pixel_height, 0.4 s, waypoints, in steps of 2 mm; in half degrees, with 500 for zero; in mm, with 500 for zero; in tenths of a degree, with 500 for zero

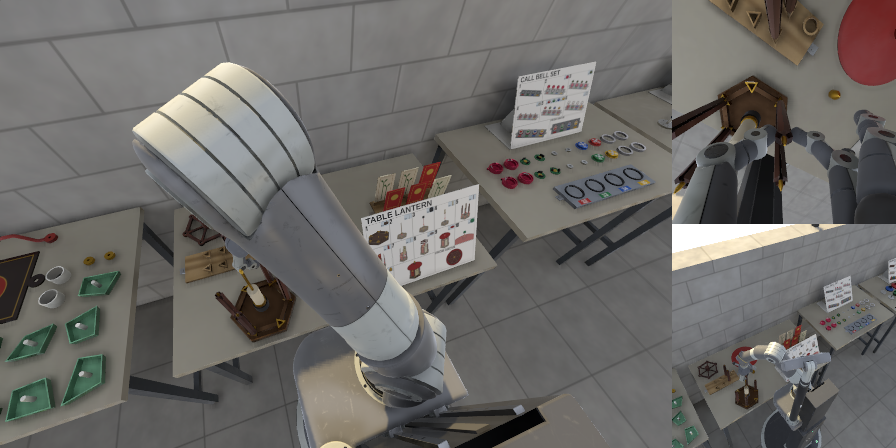R -224 716 390, 4 100 5, 66 -6 75, 16, tips 0 -21 175, 30 99 175, 0 18 177, -30 94 176. Base. Camera 1680, 0 81 58, 100 0 0

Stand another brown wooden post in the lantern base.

R260259477500500500485t500508497i500500500m500488495r500500500 B500500500
